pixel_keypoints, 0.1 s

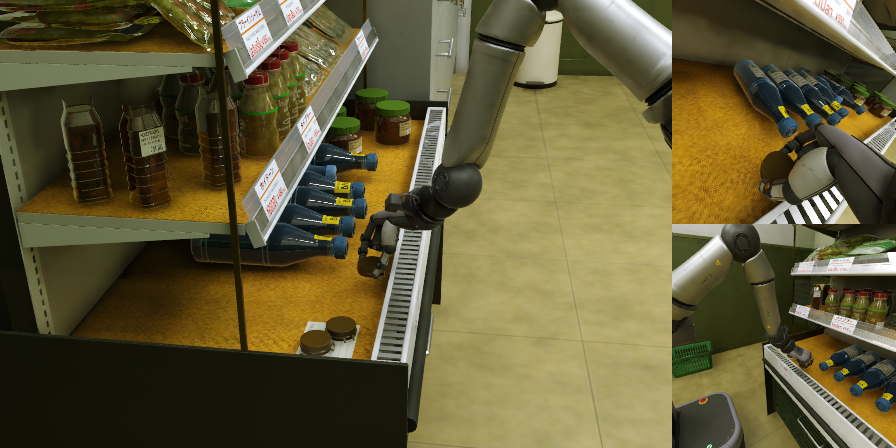R 51 60 1221, -38 89 23, -40 -39 83, 23, tips 13 14 105, 12 63 105, 5 37 56, -8 34 50. Camera 1169, -2 -90 -43

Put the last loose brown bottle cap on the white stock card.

R559464460535583460523572449t501514498i502487498m500500499r500500499
